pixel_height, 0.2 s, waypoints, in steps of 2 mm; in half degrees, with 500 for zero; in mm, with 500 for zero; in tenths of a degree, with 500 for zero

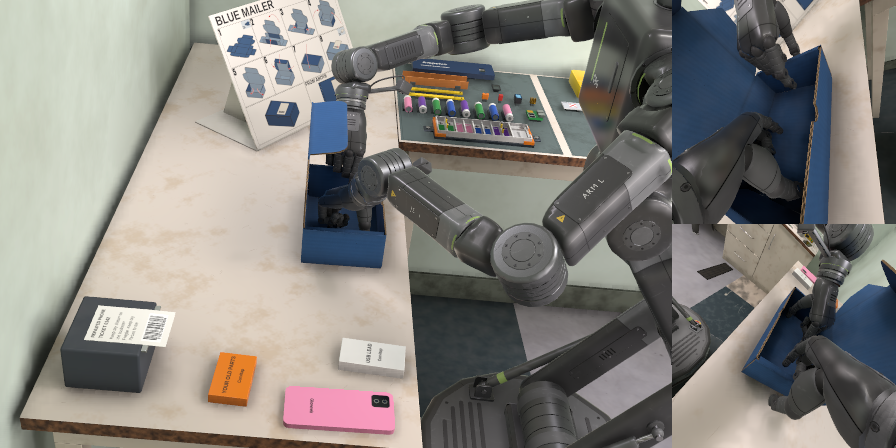R 104 823 1422, 0 100 4, -4 4 -100, 31, tips 15 15 124, 15 79 125, 7 43 70, -10 40 62, -22 40 56. L 96 859 1270, 1 100 0, 57 0 -82, 58, tips 17 2 124, 16 -99 125, 6 -44 73, -10 -40 65, -21 -40 58. Base. Camera 1694, 5 55 83, 100 -9 0

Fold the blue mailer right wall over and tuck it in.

R350178435500500500503t500497500i500501500m500500503r500500502l500500502 L345239414498500500497t498499500i499504501m500500500r500500500l500500500 B500500500
